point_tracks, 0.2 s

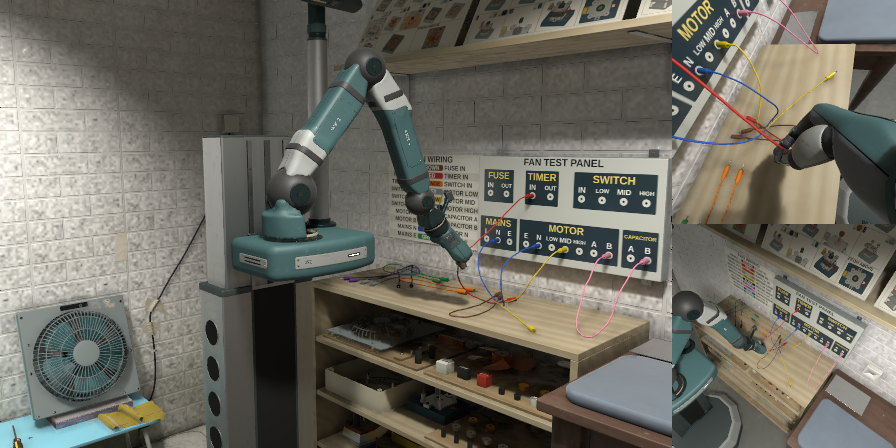R 340 104 1649, 24 49 84, 58 62 -53, 0, tips 11 43 124, 17 50 125, 7 45 63. Base. Camera 457, -1 -99 -14
0: (456.6, 240.5, 1.549)
1: (457.0, 258.6, 1.655)
2: (462.1, 263.3, 1.644)
3: (0.011, 0.043, 0.124)
4: (0.017, 0.050, 0.125)
5: (0.007, 0.045, 0.063)
base: (0.000, 0.000, 0.000)

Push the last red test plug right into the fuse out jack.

0: (455.9, 241.0, 1.547)
1: (455.7, 259.8, 1.652)
2: (460.8, 264.6, 1.642)
3: (0.018, 0.072, 0.110)
4: (0.023, 0.022, 0.110)
